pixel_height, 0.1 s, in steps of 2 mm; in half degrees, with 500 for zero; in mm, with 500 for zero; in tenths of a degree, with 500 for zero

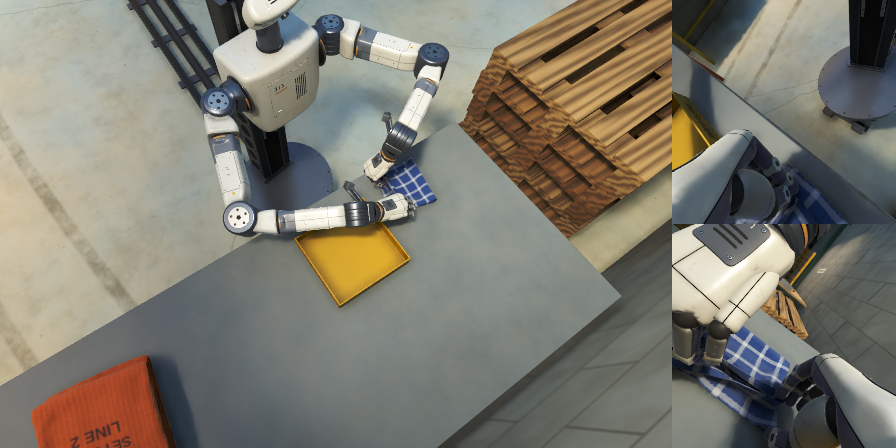R 218 1175 567, 32 94 14, 85 -35 40, 31, tips 15 23 124, 21 70 125, 4 69 125, -13 69 122, -28 69 109. L 169 1175 699, 34 94 9, 91 -35 23, 0, tips 11 -45 123, 21 -45 124, 4 -50 127, -13 -47 122, -27 -49 109. Base. Camera 2006, 2 91 40, 100 -2 0

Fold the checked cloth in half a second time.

R396210417501500499503t500501500i499504500m500501501r500500500l501503499 L381173417497497511500t506486495i499505498m501508496r500500500l500500500
